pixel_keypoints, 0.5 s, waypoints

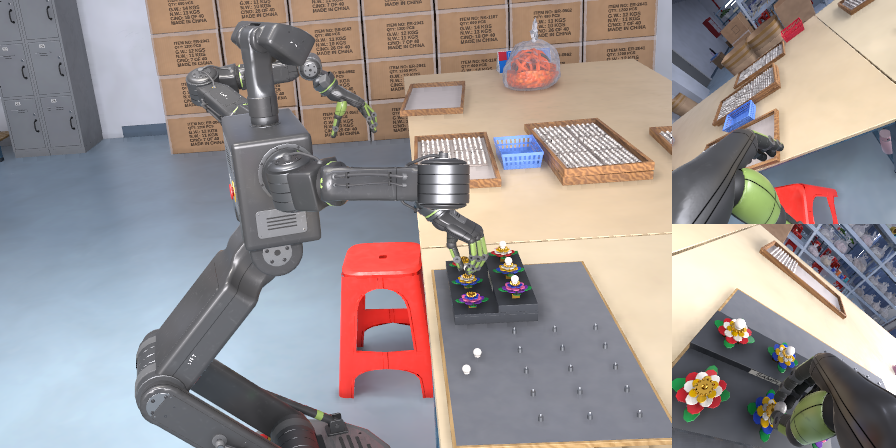R 288 91 1770, 9 93 35, 96 2 -29, 9, tips 15 35 124, 21 59 125, 4 59 125, -12 54 122, -28 56 109. L 51 -264 2284, 9 93 35, -97 16 -17, 96, tips 15 12 123, 21 -106 124, 4 -106 125, -13 -107 122, -28 -104 102. Base. Camera 815, -9 -93 -35

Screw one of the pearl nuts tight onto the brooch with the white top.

R627489502624564501633565503t501505498i500496499m500498499r500501500l500501500 L513298500497365500536356500 B500500500
